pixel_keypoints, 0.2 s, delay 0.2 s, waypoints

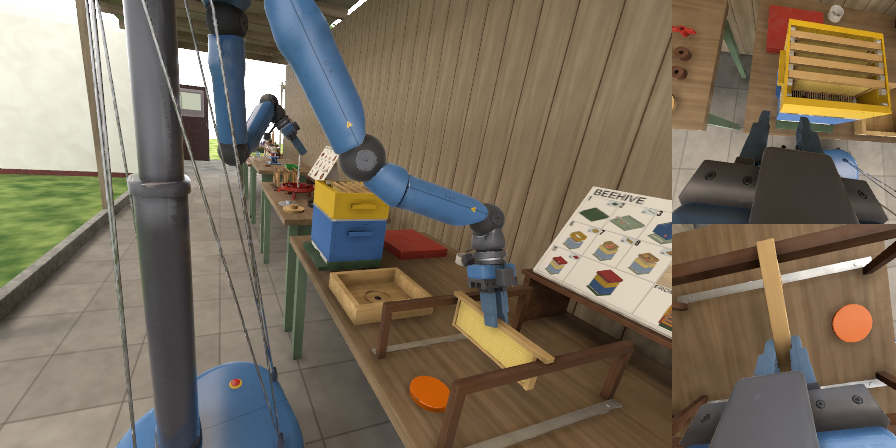R 353 212 686, 5 99 -9, -94 2 -34, 19. L -142 -309 1316, 55 74 39, 25 30 -92, 36. Base. Camera 1227, 9 -95 -29

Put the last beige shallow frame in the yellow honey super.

R657528479667611474660612483 L448353500 B500500500
